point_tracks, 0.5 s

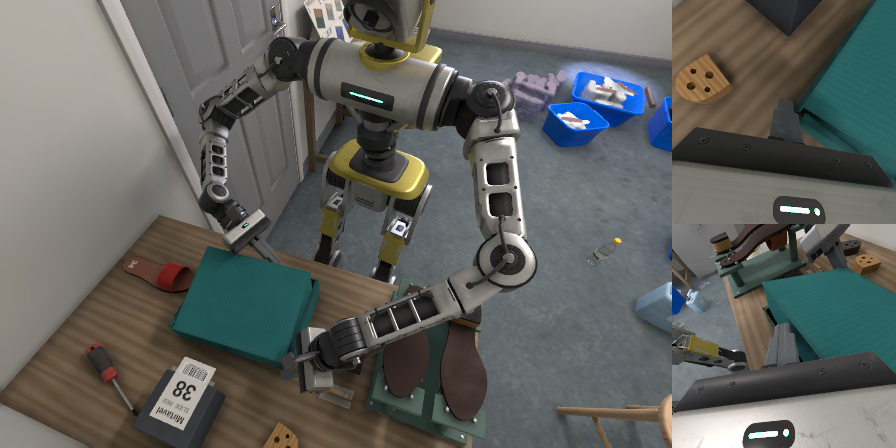R -150 89 769, 69 72 2, -62 60 -50, 0. L -103 321 675, -62 56 55, -16 -78 61, 0. Base. Camera 780, 1 -62 -79
0: (239.1, 223.8, 0.766)
1: (276.4, 256.7, 0.774)
2: (270.5, 262.2, 0.764)
10: (319.7, 354.4, 0.608)
11: (286.3, 368.1, 0.681)
12: (287.0, 378.1, 0.668)
base: (0.000, 0.000, 0.000)

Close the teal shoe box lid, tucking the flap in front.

0: (244.2, 228.1, 0.799)
1: (279.9, 259.6, 0.802)
2: (274.2, 264.8, 0.792)
10: (319.5, 353.1, 0.610)
11: (286.3, 366.5, 0.682)
12: (287.0, 376.5, 0.670)
